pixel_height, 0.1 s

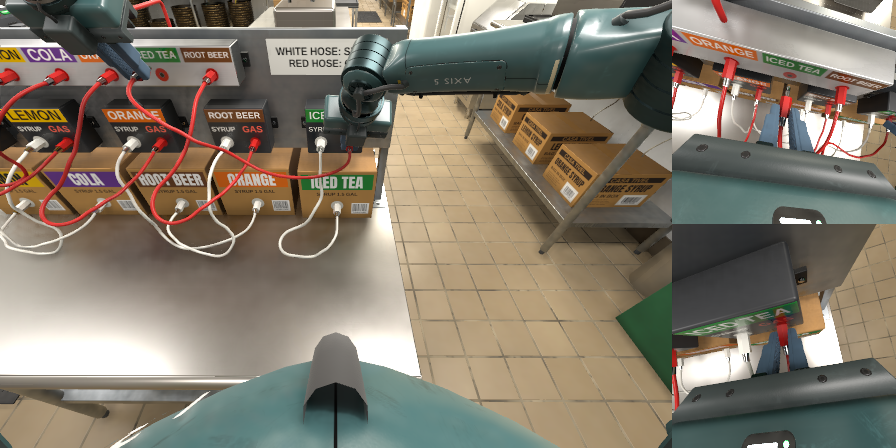R 28 287 513, -7 82 56, 100 8 0, 12. L -313 135 468, 0 82 57, 100 0 0, 14. Base. Head 0 46. Camera 514, 0 71 70, 100 0 0

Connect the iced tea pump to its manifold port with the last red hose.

R348139227503500492488 L134069377500500500486 B500500500 E500500
